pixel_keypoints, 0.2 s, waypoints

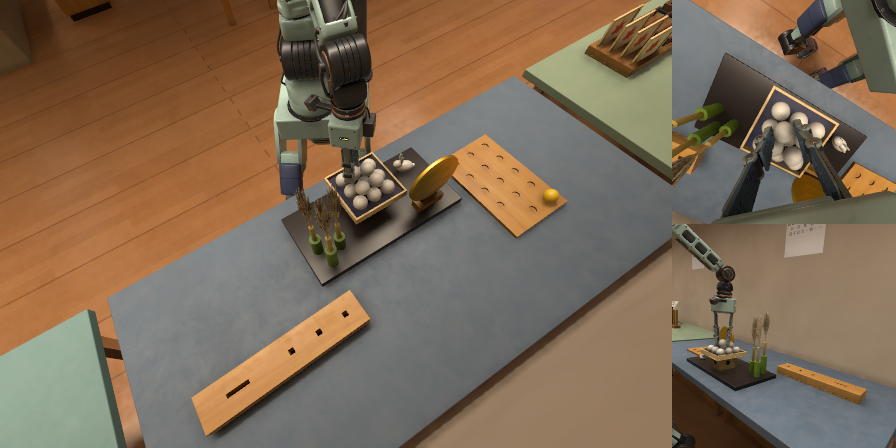R 37 -132 768, 8 47 88, 22 -87 44, 35. Base. Camera 772, -8 -47 -88

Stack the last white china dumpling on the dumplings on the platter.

R513363503512429505517405501 B500500500
